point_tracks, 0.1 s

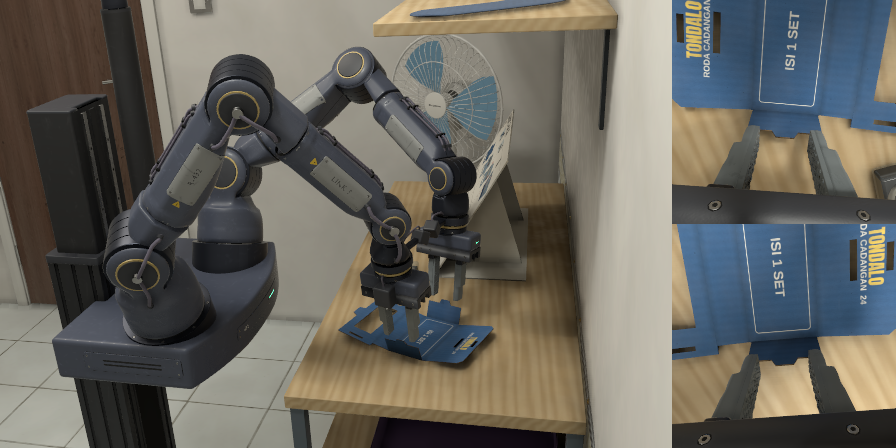R 114 185 1326, 14 87 47, 82 16 -55, 40. L 210 128 1449, -1 96 27, -82 -16 55, 40. Base. Camera 730, -7 -93 -37
0: (392.5, 271.4, 1.269)
1: (385.4, 325.0, 1.342)
2: (415.0, 333.2, 1.309)
10: (448.2, 229.5, 1.417)
11: (431.0, 286.6, 1.465)
12: (459.1, 293.2, 1.432)
base: (0.000, 0.000, 0.000)

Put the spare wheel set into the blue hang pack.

0: (391.3, 271.8, 1.268)
1: (393.9, 328.1, 1.330)
2: (403.8, 330.9, 1.319)
10: (447.2, 229.3, 1.419)
11: (423.2, 284.8, 1.476)
12: (465.4, 294.7, 1.427)
